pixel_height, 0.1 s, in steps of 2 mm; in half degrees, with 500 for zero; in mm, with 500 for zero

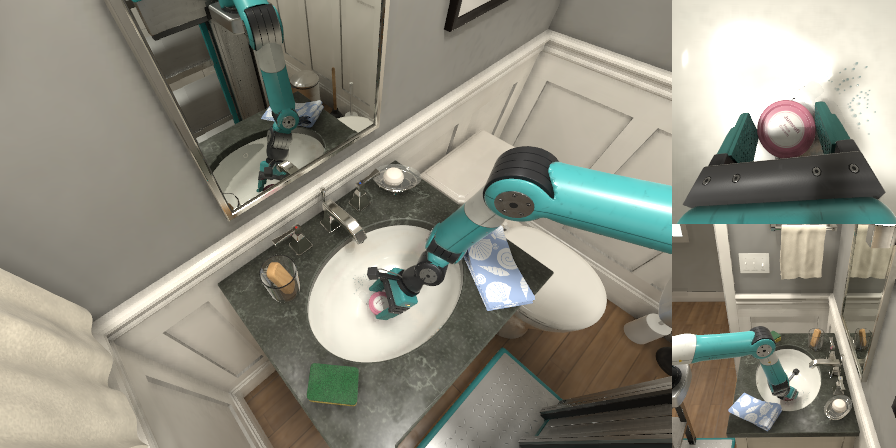R 85 835 320, -59 80 -13, -15 5 99, 70. Camera 1567, -3 82 57, 100 4 0

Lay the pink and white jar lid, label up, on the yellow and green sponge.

R377302386501498501490
